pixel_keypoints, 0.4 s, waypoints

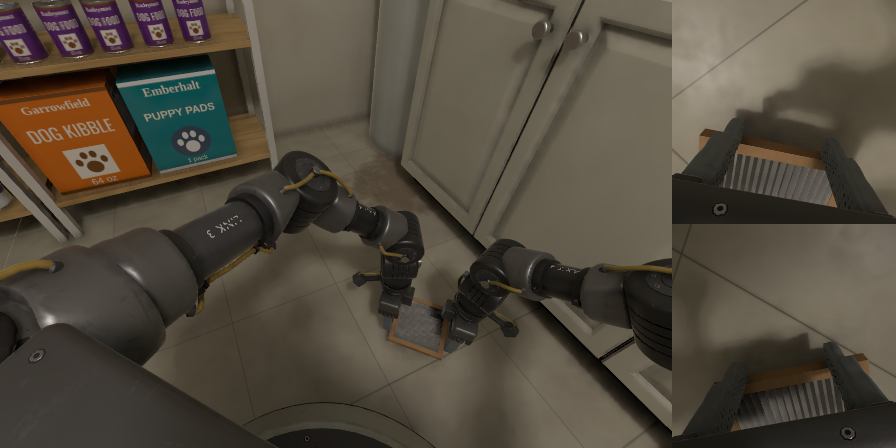R 282 268 765, -5 68 73, -37 67 -64, 69. L 142 227 804, 5 71 70, 37 -66 65, 70. Base. Head 25 46. Camera 789, 0 -70 -72

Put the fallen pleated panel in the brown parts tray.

R630623493614633498609685491 L560588490560608491551652490 B500500500 E500500
